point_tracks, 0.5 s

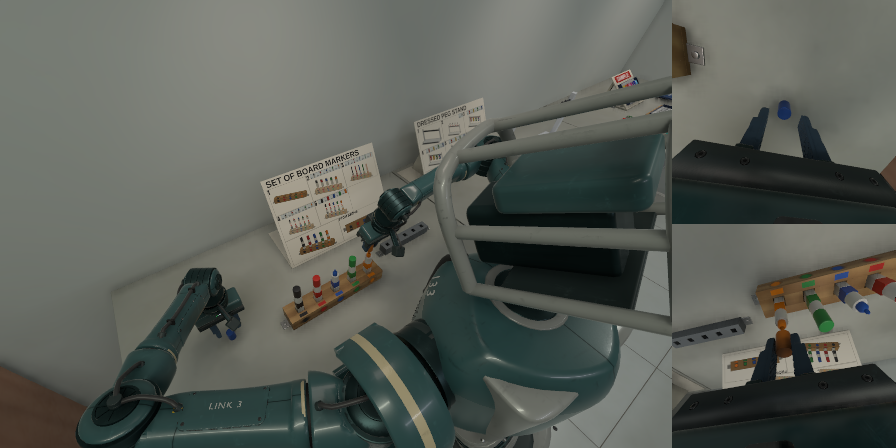R 97 60 861, -17 49 85, -83 39 -40, 20. L -286 273 794, 0 71 70, -83 39 -39, 42. Base. Camera 811, 0 -71 -71
0: (381.8, 223.2, 0.758)
1: (374.3, 240.9, 0.869)
2: (363.4, 246.8, 0.853)
10: (213.8, 302.7, 0.709)
11: (215.3, 332.8, 0.782)
12: (238.1, 320.4, 0.806)
base: (0.000, 0.000, 0.000)

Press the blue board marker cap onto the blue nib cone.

0: (381.2, 227.4, 0.769)
1: (373.1, 244.8, 0.878)
2: (363.9, 249.9, 0.865)
10: (216.1, 307.0, 0.723)
11: (217.4, 336.2, 0.795)
12: (239.7, 323.8, 0.820)
